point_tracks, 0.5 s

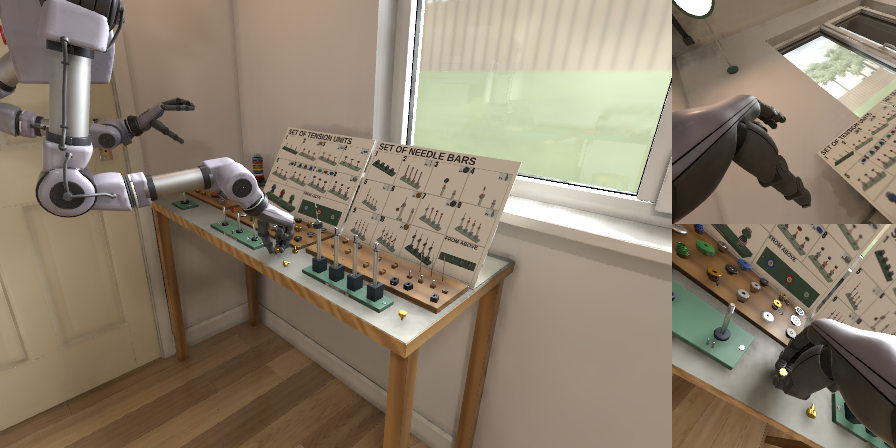R -158 62 999, -1 94 35, 71 -24 66, 7, tips 15 37 124, 21 59 125, 5 59 125, -11 40 60, -27 37 55. L -490 -325 1252, 84 22 49, -41 86 31, 96, tips 15 12 123, 26 -105 124, 5 -106 125, -16 -106 122, -40 -102 103. Base. Camera 434, 1 -94 -35
0: (272.0, 202.6, 0.957)
1: (269.7, 248.2, 0.990)
2: (278.2, 245.3, 1.008)
3: (0.015, 0.037, 0.124)
4: (0.021, 0.059, 0.125)
5: (0.005, 0.059, 0.125)
6: (-0.011, 0.040, 0.060)
7: (-0.027, 0.037, 0.055)
10: (144.4, 109.5, 1.192)
11: (179.4, 139.5, 1.270)
12: (189.6, 106.0, 1.234)
13: (0.015, 0.012, 0.123)
14: (0.026, -0.105, 0.124)
15: (0.005, -0.106, 0.125)
16: (-0.016, -0.106, 0.122)
17: (-0.040, -0.102, 0.103)
base: (0.000, 0.000, 0.000)

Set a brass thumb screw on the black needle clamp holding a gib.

0: (271.7, 200.1, 0.952)
1: (271.0, 245.6, 0.987)
2: (277.3, 243.5, 1.000)
3: (0.016, 0.045, 0.122)
4: (0.021, 0.055, 0.123)
5: (0.005, 0.054, 0.123)
6: (-0.011, 0.041, 0.057)
7: (-0.027, 0.038, 0.053)
10: (144.4, 109.4, 1.192)
11: (179.3, 139.5, 1.269)
12: (189.6, 106.0, 1.234)
